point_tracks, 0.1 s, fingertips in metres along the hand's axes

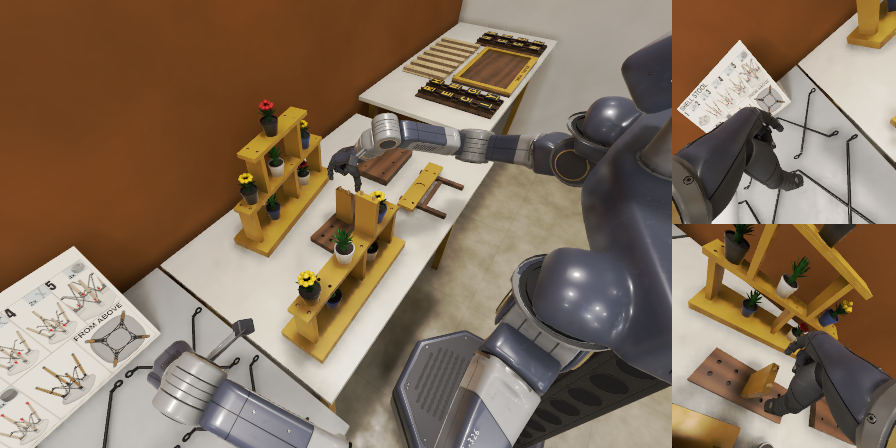R 24 -123 1002, 2 67 74, -80 -43 41, 55, tips 15 -1 124, 15 94 125, 6 44 74, -10 40 66, -22 39 60. L -256 283 630, 2 67 74, 79 44 -42, 52, tips 15 -1 124, 15 -92 125, 6 -44 74, -10 -40 66, -22 -39 60. Base. Camera 846, -2 -67 -74
0: (343.1, 148.2, 0.913)
1: (353.5, 186.7, 0.987)
2: (333.0, 177.0, 1.017)
3 thumb: (0.015, -0.001, 0.124)
4 index: (0.015, 0.094, 0.125)
5 middle: (0.006, 0.044, 0.074)
6 ring: (-0.010, 0.040, 0.066)
7 little: (-0.022, 0.039, 0.060)
10: (173.9, 349.4, 0.541)
11: (210.4, 386.6, 0.615)
12: (186.6, 362.3, 0.645)
13 thumb: (0.015, -0.001, 0.124)
14 index: (0.015, -0.092, 0.125)
15 middle: (0.006, -0.044, 0.074)
16 ring: (-0.010, -0.040, 0.066)
17 little: (-0.022, -0.039, 0.060)
base: (0.000, 0.000, 0.000)

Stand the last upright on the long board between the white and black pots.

0: (342.9, 149.3, 0.916)
1: (353.0, 187.5, 0.990)
2: (333.2, 178.0, 1.020)
3 thumb: (0.015, 0.002, 0.124)
4 index: (0.015, 0.092, 0.125)
7 little: (-0.021, 0.039, 0.060)
10: (174.0, 349.3, 0.541)
11: (210.5, 386.6, 0.615)
12: (186.6, 362.2, 0.645)
17 little: (-0.021, -0.039, 0.060)
